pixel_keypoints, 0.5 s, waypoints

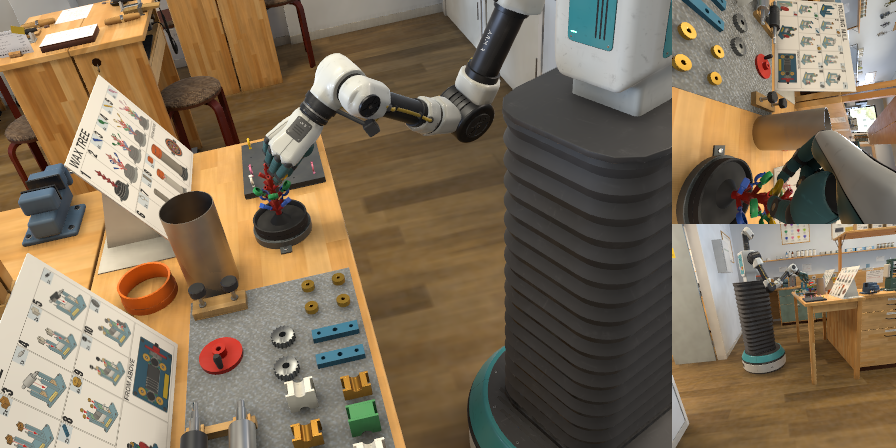R -103 -94 1237, -32 52 79, -56 57 -60, 8, tips 15 31 125, 15 62 126, 7 44 69, -10 41 61, -21 40 55. Base. Camera 1657, -16 -78 -60

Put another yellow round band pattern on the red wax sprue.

R461372504448424502442432506t501505499i501494499m500500500r500500500l500500500 B500500500
